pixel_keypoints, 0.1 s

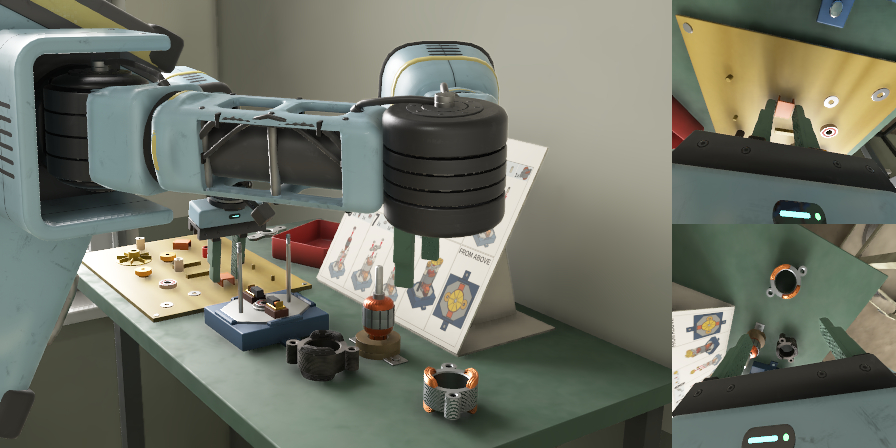R 94 44 1074, 0 96 28, -37 26 -89, 94. L -174 75 1469, -9 91 42, -86 14 -48, 25. Base. Camera 500, 0 -96 -28

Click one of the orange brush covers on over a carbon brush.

L392466500381571503397567497 B500500500
